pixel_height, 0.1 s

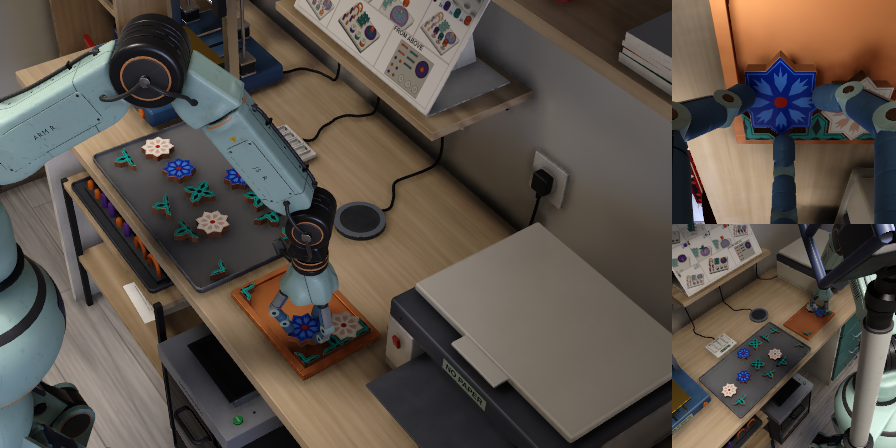R -13 1318 1155, -1 100 1, 100 1 10, 44, tips 0 -32 147, 27 16 146, -24 14 147. Base. Camera 1372, 2 68 73, 100 -3 0

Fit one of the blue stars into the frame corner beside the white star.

R307323055499500499486t500505499i493497498m508495497 B500500500
